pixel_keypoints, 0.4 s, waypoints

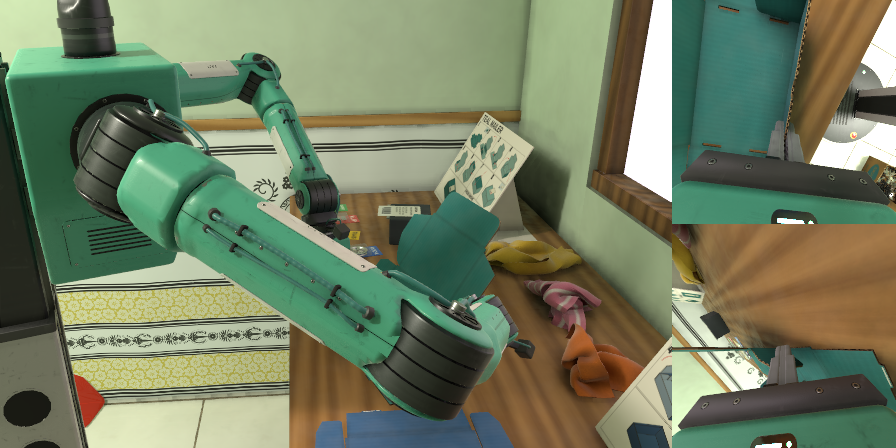R 209 217 1139, -11 30 95, -15 94 -32, 0. L -20 151 1291, 9 99 11, -94 12 -31, 2. Base. Camera 674, -1 -93 -38

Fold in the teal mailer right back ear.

R596613528584643518587658515 L484524501486609502493607501
